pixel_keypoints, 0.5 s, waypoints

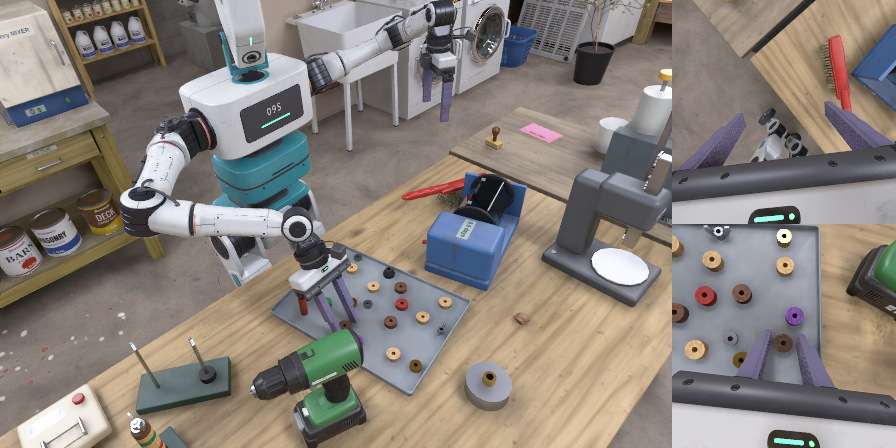R 21 223 999, 39 86 33, -69 51 -51, 40. L 291 -342 1316, 9 77 64, 20 61 -76, 128. Base. Camera 832, -9 -77 -64

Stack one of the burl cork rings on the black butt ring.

R487582500514638496502657504 B500500500
